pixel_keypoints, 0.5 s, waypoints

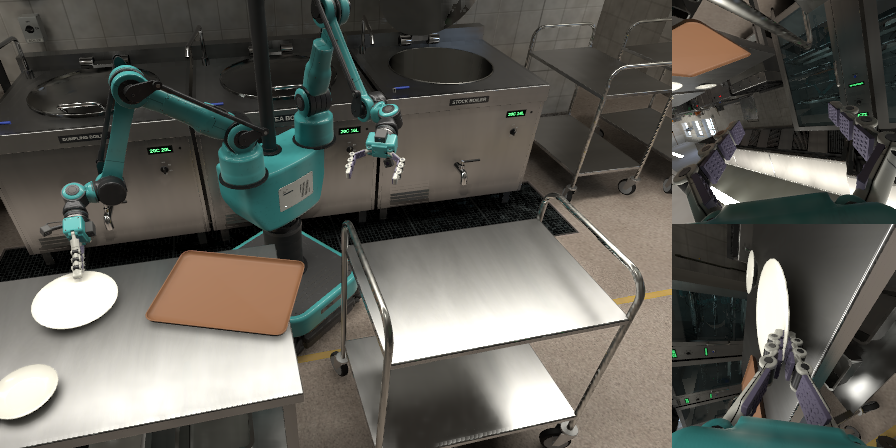R -714 137 1350, 27 86 -43, -12 47 87, 3. L 94 -122 1318, -27 77 -57, 96 15 -26, 116. Camera 1699, 0 -79 -61

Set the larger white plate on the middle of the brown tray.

R241511495241565497243568492 L543387500558436500510427500
